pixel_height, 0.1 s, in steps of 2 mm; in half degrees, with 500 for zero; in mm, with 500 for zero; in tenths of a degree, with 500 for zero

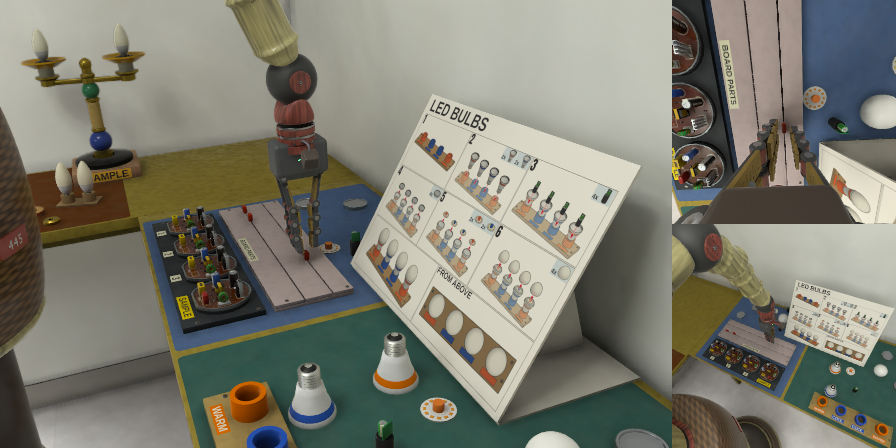R -80 451 1019, 0 100 0, 94 0 35, 18. Base. Camera 1286, -2 39 92, 100 6 0

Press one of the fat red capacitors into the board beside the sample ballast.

R304238416500500500500 B500500500
